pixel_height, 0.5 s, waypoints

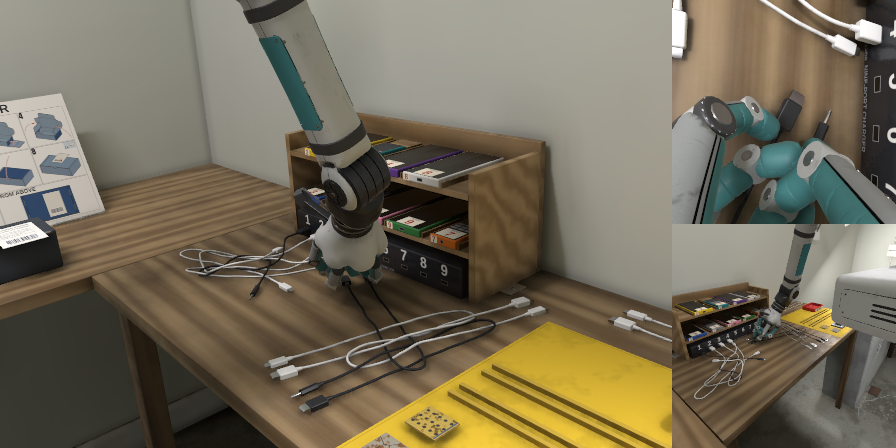R -12 436 955, -8 81 58, 99 15 -7, 19, tips 0 -19 142, -21 7 90, 13 18 147, 12 3 116, 10 -9 115. Base. Camera 459, -2 34 94, 100 7 0

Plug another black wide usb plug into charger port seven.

R344277012495500499501t500497500i501499503m500500500r499495496l502504496
